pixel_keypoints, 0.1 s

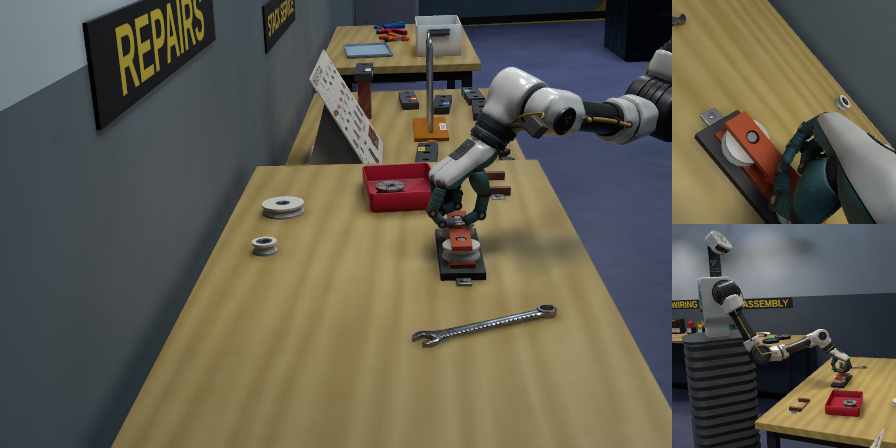R 189 7 1422, 5 94 32, -96 13 -23, 4, tips 17 33 106, 19 60 108, 6 44 66, -10 40 59, -21 40 53. Base. Camera 534, -4 -94 -33

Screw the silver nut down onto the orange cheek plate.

R620394500627506497615505504t501508496i501491495m500500497r500501499l500501498 B500500500
